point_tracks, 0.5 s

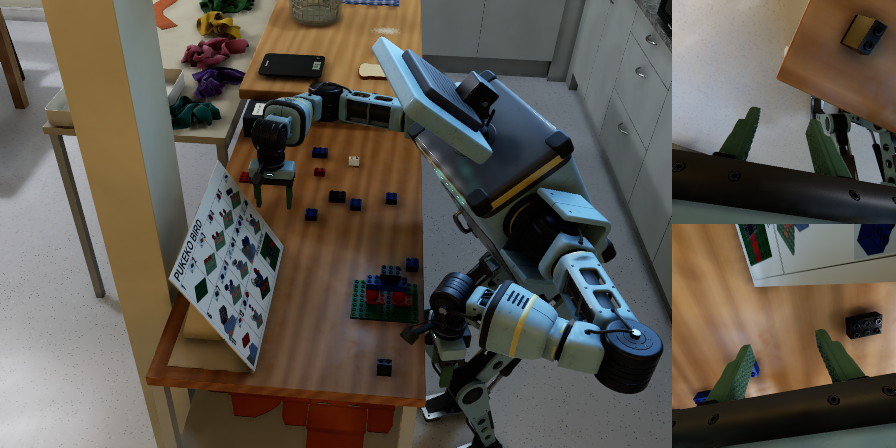R -162 -55 1770, -1 78 63, -100 -6 7, 68. L 215 298 1384, -1 79 62, -11 -62 78, 52. Base. Camera 1164, 1 -78 -62
0: (270.6, 163.7, 1.695)
1: (289.8, 202.9, 1.767)
2: (256.5, 200.8, 1.773)
10: (446.8, 328.2, 1.310)
11: (435.9, 355.0, 1.412)
12: (444.2, 382.7, 1.356)
base: (0.000, 0.000, 0.000)

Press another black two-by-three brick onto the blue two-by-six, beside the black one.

0: (232.1, 165.8, 1.751)
1: (251.9, 203.6, 1.825)
2: (219.7, 201.5, 1.830)
10: (446.8, 328.3, 1.310)
11: (435.9, 355.1, 1.412)
12: (444.2, 382.8, 1.356)
